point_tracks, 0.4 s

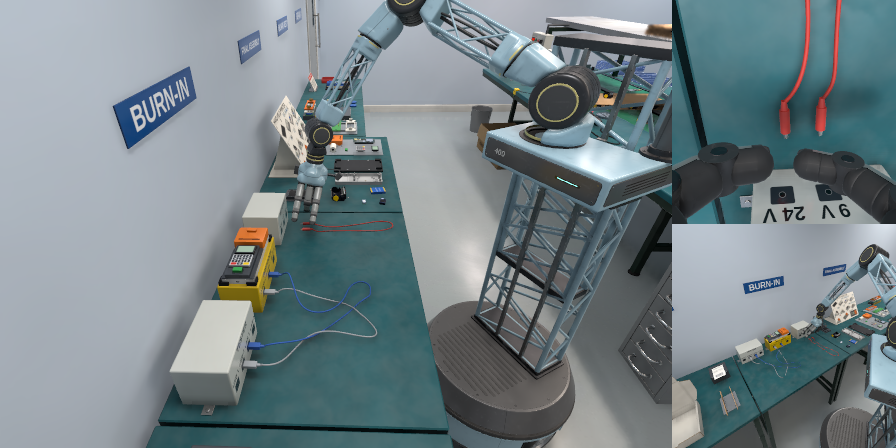R -101 -60 1349, -16 87 47, -7 47 -88, 14, tips 0 -20 158, 30 125 157, 0 17 160, -30 124 157. Base. Camera 756, -2 -84 -55
0: (311.5, 175.6, 1.292)
1: (307.8, 204.4, 1.363)
2: (306.5, 208.3, 1.334)
3: (0.000, -0.020, 0.158)
4: (0.030, 0.125, 0.157)
5: (0.000, 0.017, 0.160)
6: (-0.030, 0.124, 0.157)
base: (0.000, 0.000, 0.000)

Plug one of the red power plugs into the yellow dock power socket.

0: (312.7, 178.6, 1.296)
1: (308.9, 207.2, 1.367)
2: (307.9, 211.2, 1.338)
